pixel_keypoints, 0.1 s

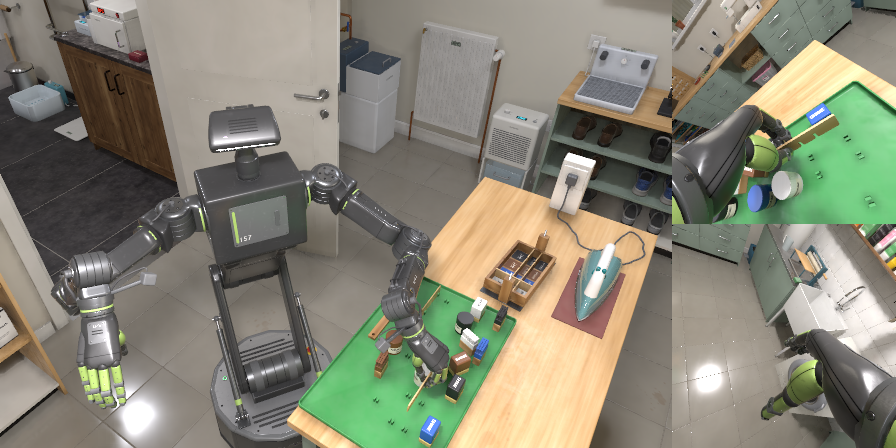R -427 300 1059, 0 77 64, 21 63 -75, 96, tips 15 -12 123, 21 106 124, 4 106 125, -13 107 122, -28 104 102. L 223 384 1314, 0 76 65, -82 -37 43, 0, tips 15 -39 123, 24 -53 125, 6 -54 125, -10 -43 56, -22 -42 51. Base. Camera 1256, 0 -77 -64

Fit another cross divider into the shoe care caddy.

R272664501290685501286758501t500500500 L596685502585725503595733501t501491497i499505498m500504498r500500500l500500500 B484532529
